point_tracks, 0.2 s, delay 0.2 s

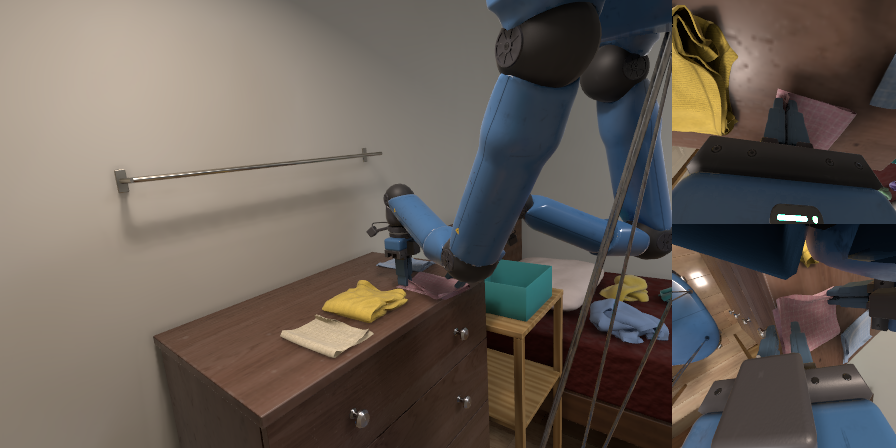R 289 131 907, -39 79 48, -54 -61 57, 20. L 186 151 1019, 10 98 18, 70 -20 69, 7. Base. Camera 558, -10 -98 -18
0: (484.0, 239.2, 0.850)
1: (461.4, 283.5, 0.896)
2: (449.2, 271.7, 0.919)
10: (400.7, 235.7, 0.997)
11: (406.6, 277.4, 1.028)
12: (400.9, 280.4, 1.010)
base: (0.000, 0.000, 0.000)

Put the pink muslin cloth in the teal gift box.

0: (484.0, 239.3, 0.850)
1: (461.4, 283.5, 0.896)
2: (449.2, 271.8, 0.919)
10: (398.8, 235.0, 0.992)
11: (406.3, 276.2, 1.028)
12: (397.3, 280.9, 0.999)
